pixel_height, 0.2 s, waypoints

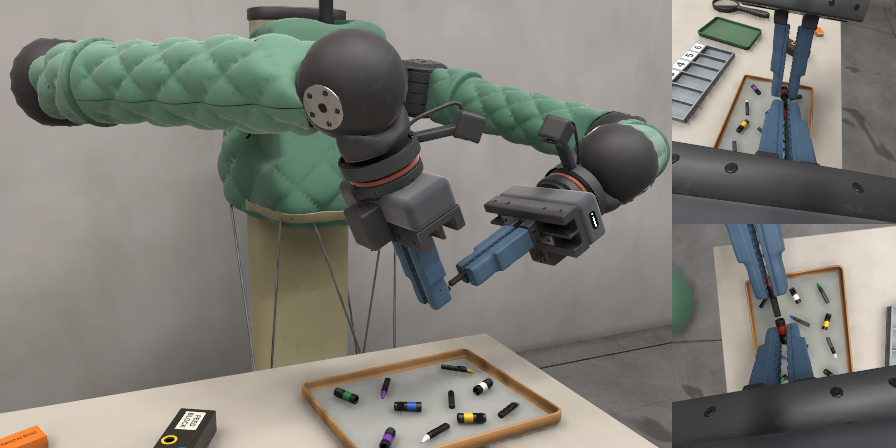R 90 199 560, 37 91 21, 49 0 -87, 8. L 135 186 585, -79 43 -44, -45 8 89, 4. Camera 311, 0 23 97, 100 0 0

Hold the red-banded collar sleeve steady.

R430289113501500500493 L469272123500500500496
